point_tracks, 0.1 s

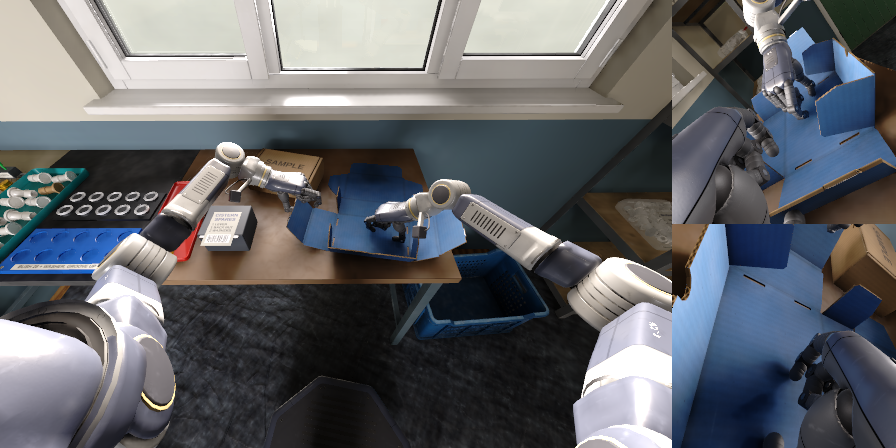R 140 35 717, -1 64 77, -88 -37 29, 34, tips 16 13 109, 15 80 110, 6 44 74, -10 40 67, -21 39 60. L -83 -42 698, 39 61 69, -92 20 34, 34, tips 15 -13 109, 15 -80 110, 6 -44 74, -10 -40 66, -21 -39 60. Base. Head 10 50. Camera 574, 0 -64 -77
0: (389.8, 207.1, 0.625)
1: (390.8, 238.4, 0.709)
2: (373.9, 231.5, 0.725)
3: (0.016, 0.013, 0.109)
4: (0.015, 0.080, 0.110)
5: (0.006, 0.044, 0.074)
6: (-0.010, 0.040, 0.067)
7: (-0.021, 0.039, 0.060)
10: (284.1, 177.4, 0.615)
11: (298.0, 210.4, 0.707)
12: (314.6, 206.2, 0.689)
13: (0.015, -0.013, 0.109)
14: (0.015, -0.080, 0.110)
15: (0.006, -0.044, 0.074)
16: (-0.010, -0.040, 0.066)
17: (-0.021, -0.039, 0.060)
base: (0.000, 0.000, 0.000)
head: (0.173, 0.874)

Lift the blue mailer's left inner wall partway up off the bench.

0: (388.4, 211.4, 0.639)
1: (391.1, 242.5, 0.721)
2: (372.8, 235.0, 0.739)
3: (0.020, 0.014, 0.111)
4: (0.011, 0.091, 0.114)
6: (-0.010, 0.040, 0.066)
10: (287.9, 170.5, 0.598)
11: (303.0, 205.1, 0.689)
12: (319.6, 200.4, 0.670)
14: (0.015, -0.081, 0.110)
head: (0.171, 0.874)
